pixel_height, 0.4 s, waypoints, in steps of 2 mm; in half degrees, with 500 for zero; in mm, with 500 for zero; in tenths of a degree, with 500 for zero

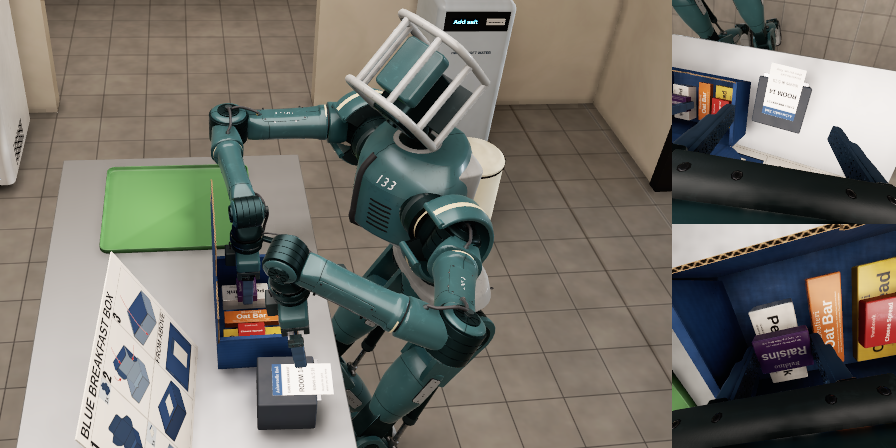R -102 1273 1342, 0 100 0, 15 0 -99, 59. L 12 1086 1040, 13 97 19, 9 17 -98, 110. Base. Camera 2171, 5 63 78, 100 -7 0

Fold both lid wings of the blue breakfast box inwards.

R246284453500500500507 B500500500
